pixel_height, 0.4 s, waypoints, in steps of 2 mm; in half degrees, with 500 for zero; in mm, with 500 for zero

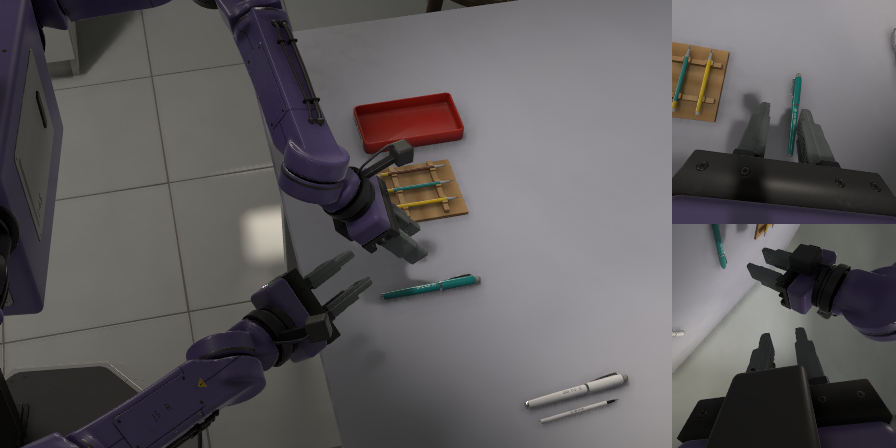R 10 1054 852, 66 11 74, -55 -60 58, 28. L 94 1150 985, 61 78 11, 18 0 -98, 34. Camera 1983, 0 75 66, 100 1 0

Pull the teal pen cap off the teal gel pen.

R370317449528524508500 L419254415500497502500
